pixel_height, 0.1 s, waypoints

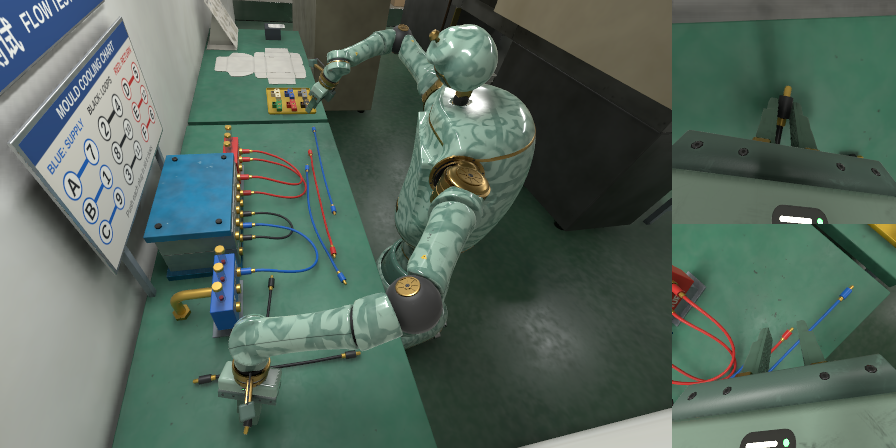R -44 583 1134, -42 88 20, 43 0 90, 34. L -114 747 133, -6 91 -41, -99 -1 11, 17. Base. Camera 790, 6 74 67, 100 -9 0

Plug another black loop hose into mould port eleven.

R310107207501499500500 L252405127517514497483 B500500500
